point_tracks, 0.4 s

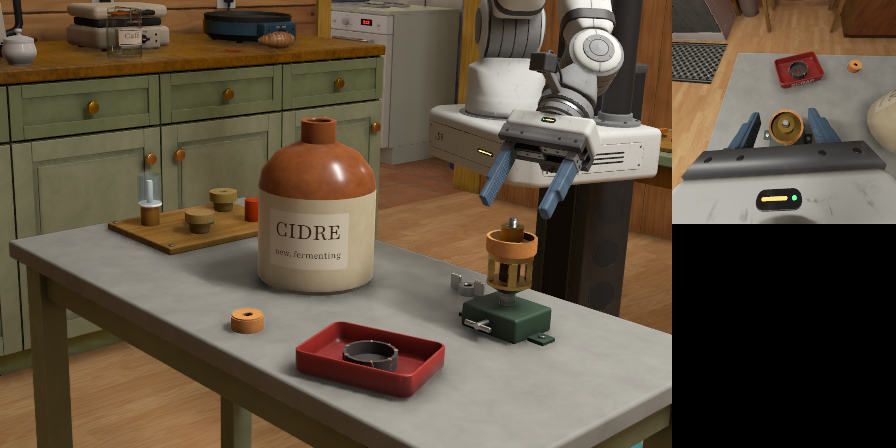R 217 -29 1198, -48 79 -37, -78 -20 59, 69. Camera 455, 3 -96 -27
0: (556.6, 123.6, 1.242)
1: (550.1, 206.2, 1.171)
2: (484.3, 192.4, 1.224)

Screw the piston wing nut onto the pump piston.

0: (537.5, 90.1, 1.243)
1: (537.0, 184.1, 1.194)
2: (471.2, 170.6, 1.253)
